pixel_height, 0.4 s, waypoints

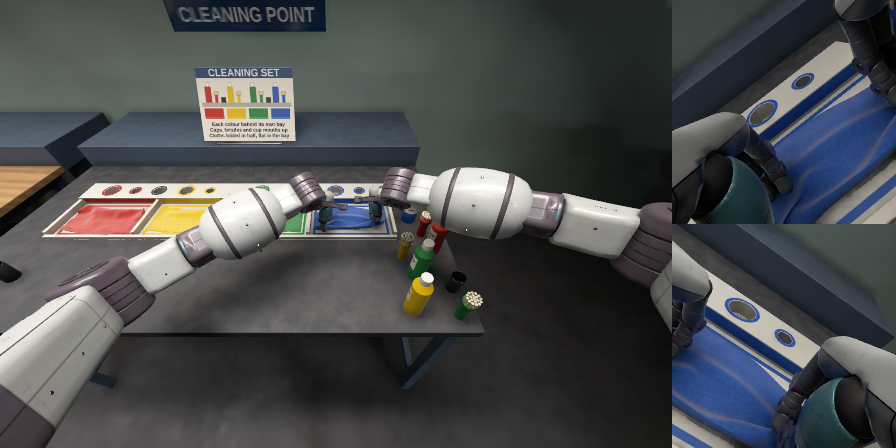R 135 580 597, 0 100 3, 0 -3 100, 0, tips 20 56 150, 30 67 153, 6 64 152. L -38 608 604, 1 100 1, -14 1 -99, 34, tips 21 -31 153, 30 -84 154, 6 -86 154. Base. Head 0 46. Camera 634, 0 72 70, 100 0 0

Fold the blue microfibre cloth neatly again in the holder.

R374217053t504510496i499489495m500499500 L324222022500500500480t502486497i500508498m500505499 B500500500 E500500
